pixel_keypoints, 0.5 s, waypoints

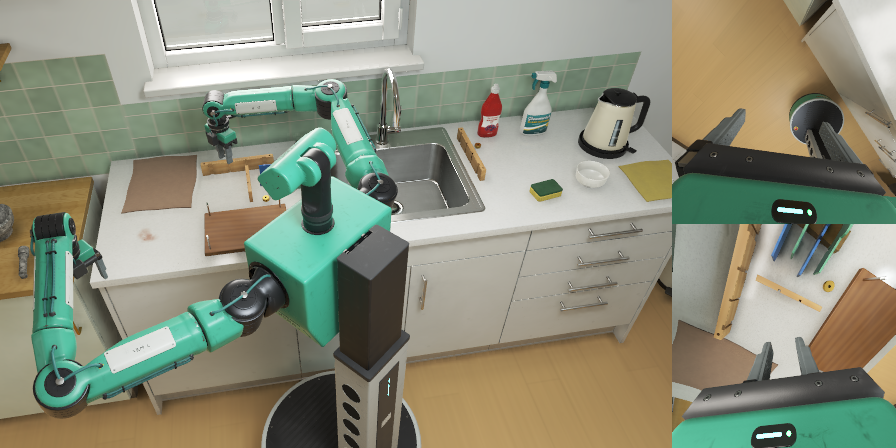R -377 -228 2030, 3 72 70, 72 47 -52, 34. L -640 161 1505, 2 72 70, 65 -54 53, 110. Base. Camera 1408, -2 -72 -70

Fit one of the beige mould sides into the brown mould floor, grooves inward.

R385351573391385572391398568 L232545500 B500500500
